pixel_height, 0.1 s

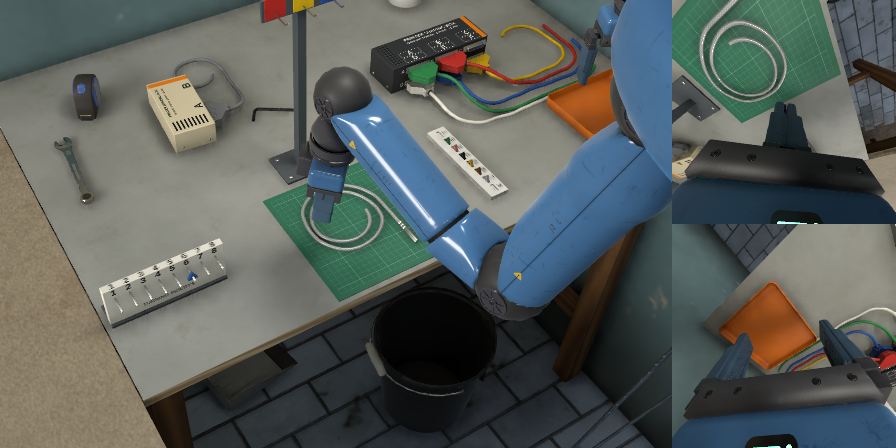R 489 877 1163, 0 100 0, -100 0 -6, 94. L 3 920 876, -10 99 3, -17 1 -99, 4. Base. Camera 1013, 2 73 68, 100 -2 0

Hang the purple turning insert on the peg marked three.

R612074136 L298231092498485501496 B500500500
